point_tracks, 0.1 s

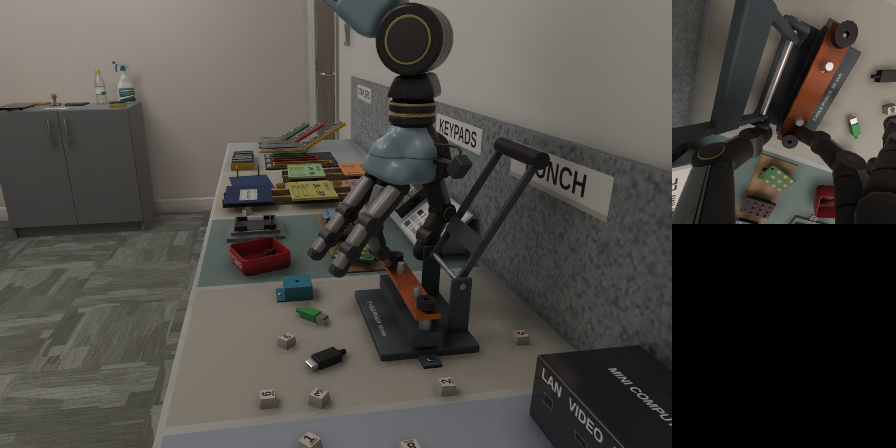R 98 36 716, 0 94 34, -88 17 -45, 31, tips 0 -28 176, 30 124 157, 0 26 178, -30 124 157. Camera 351, -1 -94 -33
0: (408.8, 164.9, 0.675)
1: (419.4, 245.3, 0.727)
2: (390.1, 252.1, 0.704)
3: (0.000, -0.028, 0.176)
4: (0.030, 0.124, 0.157)
5: (0.000, 0.026, 0.178)
6: (-0.030, 0.124, 0.157)

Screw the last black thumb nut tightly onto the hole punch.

0: (402.4, 163.5, 0.684)
1: (413.1, 242.8, 0.737)
2: (385.1, 249.9, 0.713)
3: (0.000, -0.027, 0.176)
5: (0.000, 0.025, 0.178)
